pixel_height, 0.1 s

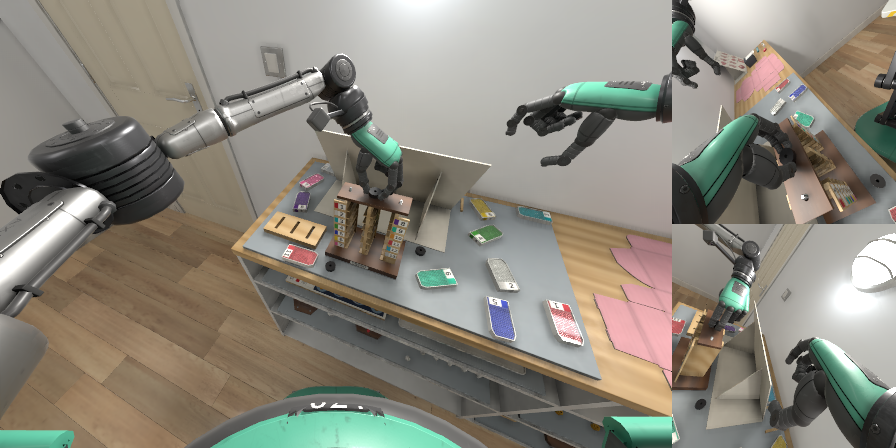R 340 200 369, -22 94 28, -60 -35 72, 41, tips 15 9 117, 15 86 118, 6 44 75, -10 40 66, -22 39 59. L 85 310 383, -1 100 0, -92 0 40, 19, tips 16 -30 124, 24 -64 125, 6 -65 125, -10 -42 57, -21 -40 52. Base. Head 0 45. Camera 540, 0 74 67, 100 0 0

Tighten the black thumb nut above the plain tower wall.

R527146340500500500501t500499500i500500500m500500500r500500500l500500499 L375189231500542500485t499490497i499505499m500505498r499499499l500499499 B500500500
